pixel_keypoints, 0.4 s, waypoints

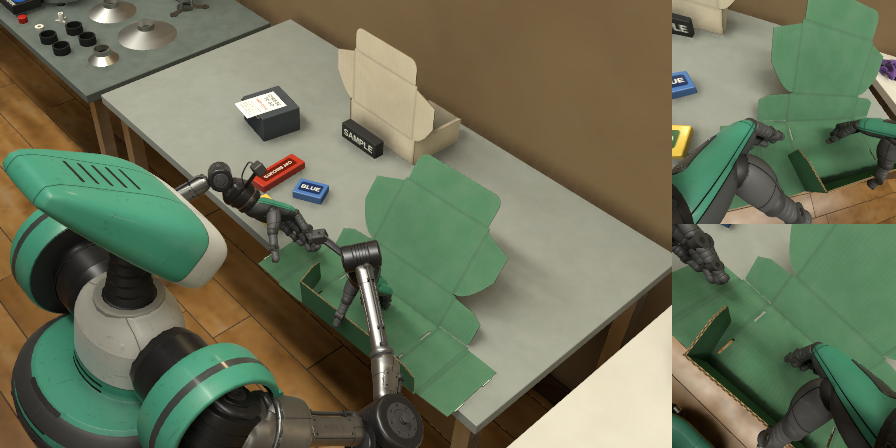R 34 179 1646, -29 81 50, 55 -29 79, 96, tips 15 -9 123, 21 105 124, 4 106 125, -13 107 121, -28 103 103. L -84 56 1706, 37 92 -10, -69 21 -69, 96, tips 15 12 123, 21 -102 126, 4 -106 125, -12 -107 122, -28 -104 102. Base. Camera 2066, 1 -73 -68

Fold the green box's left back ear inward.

R535565505501648504529620502t500501500i500501500m500511498r500501500l500502498 L445450515445535513484520514t500500500i500496498m500500500r500499500l500500500 B500500500
